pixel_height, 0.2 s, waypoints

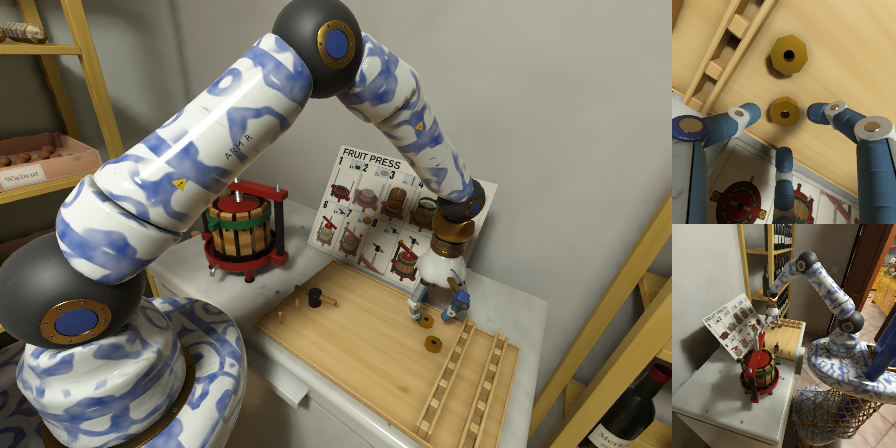R 218 461 470, 0 100 1, -89 0 45, 49, tips 0 -32 146, 28 16 147, -28 16 147. Base. Camera 514, 3 50 87, 100 -5 0

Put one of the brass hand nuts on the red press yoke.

R426314036499502500489t500508500i493496500m507496500 B500500500
